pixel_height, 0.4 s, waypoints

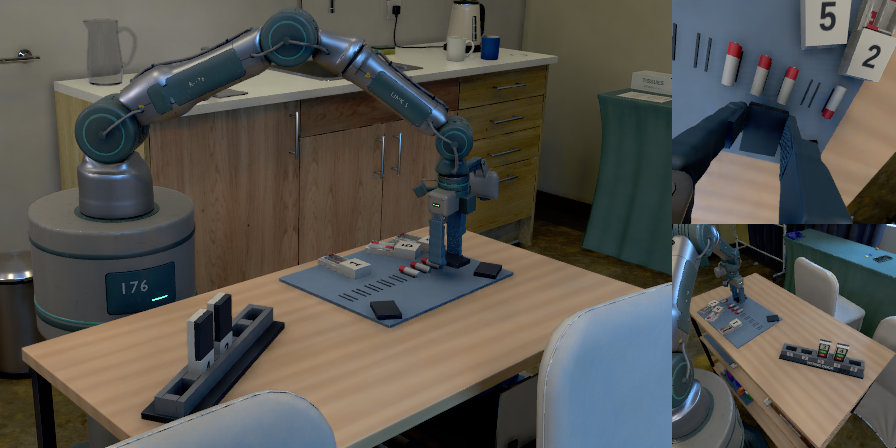R 259 647 1752, 6 100 6, 66 -9 75, 45. Base. Camera 697, 1 32 95, 100 -2 0

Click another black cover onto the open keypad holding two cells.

R394229060500466501494 B500500500
